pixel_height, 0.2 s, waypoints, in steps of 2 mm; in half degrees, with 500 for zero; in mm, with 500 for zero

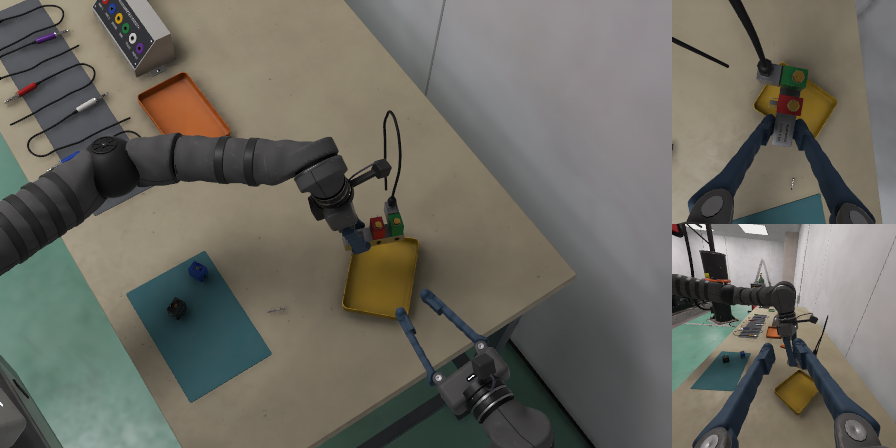R 161 1238 517, -54 11 83, 80 -25 55, 30. L 84 1434 740, 31 95 -1, 22 -8 -97, 29. Camera 2399, 3 88 47, 100 -3 0

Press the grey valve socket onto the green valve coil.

R418312582500500501500 L376258477503437507472
